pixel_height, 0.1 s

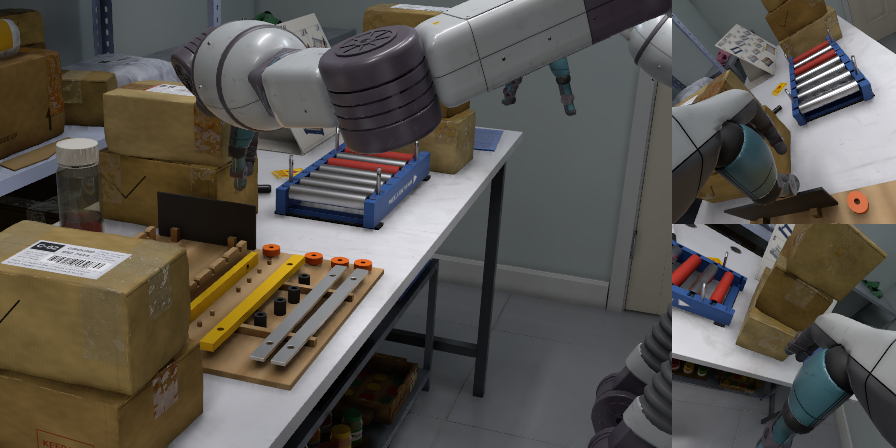R 447 450 2032, 0 100 0, -80 0 60, 119, tips 21 -14 152, 30 130 154, 6 130 155. L -141 478 1558, 2 99 10, -12 11 -99, 18, tips 22 -31 154, 23 -85 155, 9 -54 92. Base. Camera 617, 1 34 94, 100 -3 0

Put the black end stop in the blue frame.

R538101167500500500500t500500500i500500500m500500500 L214178133500498499500t500500500i499500500m500500500 B500500500
